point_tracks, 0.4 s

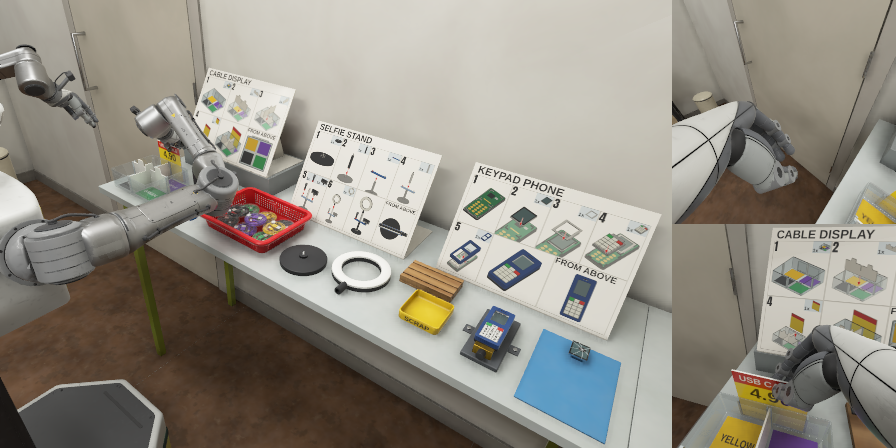R -561 -260 1498, -42 48 77, 63 -46 63, 0, tips 17 43 134, 26 57 135, 7 57 135, -11 47 60. L -818 -343 1468, 41 64 65, 43 49 -76, 15, tips 16 -35 134, 26 -66 136, 7 -66 135, -11 -43 71. Base. Camera 705, 5 -85 -52
0: (175.8, 124.0, 1.406)
1: (168.4, 147.8, 1.492)
2: (173.4, 145.8, 1.505)
3: (0.017, 0.043, 0.134)
4: (0.026, 0.057, 0.135)
5: (0.007, 0.057, 0.135)
6: (-0.011, 0.047, 0.060)
10: (61.8, 90.6, 1.391)
11: (90.9, 122.3, 1.455)
12: (90.8, 119.1, 1.482)
13: (0.016, -0.035, 0.134)
14: (0.026, -0.066, 0.136)
15: (0.007, -0.066, 0.135)
16: (-0.011, -0.043, 0.071)
base: (0.000, 0.000, 0.000)

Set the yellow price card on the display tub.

0: (175.7, 123.7, 1.405)
1: (168.0, 147.7, 1.491)
2: (173.6, 145.4, 1.505)
3: (0.017, 0.041, 0.134)
4: (0.026, 0.059, 0.135)
5: (0.007, 0.059, 0.135)
6: (-0.011, 0.046, 0.060)
10: (61.9, 90.6, 1.391)
11: (91.0, 122.3, 1.455)
12: (90.8, 119.1, 1.481)
14: (0.026, -0.067, 0.136)
15: (0.007, -0.065, 0.135)
16: (-0.011, -0.044, 0.071)
